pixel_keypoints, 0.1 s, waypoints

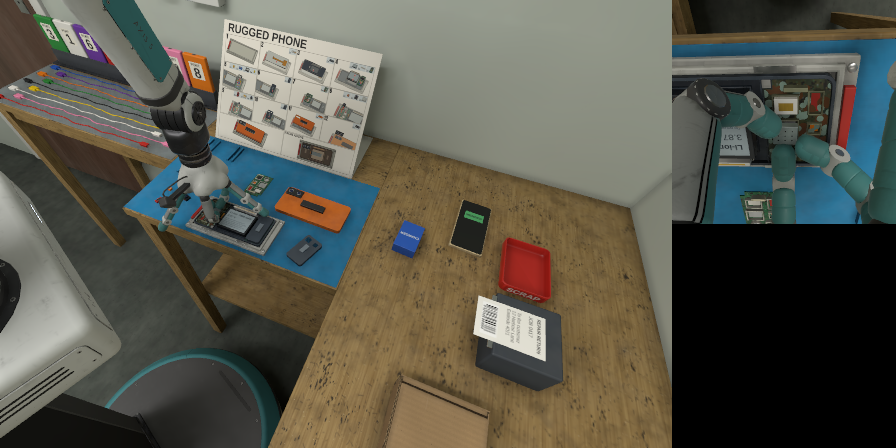R -274 -29 748, -2 66 75, -21 -74 64, 15, tips 0 -17 133, 109 -36 133, 9 14 134, -8 10 133, -108 -35 134. Base. Camera 604, 4 -62 -79

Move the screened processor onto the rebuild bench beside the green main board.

R363411482379478490379469478t500503498i499500501m498497499r500499499l499499499 B500500500
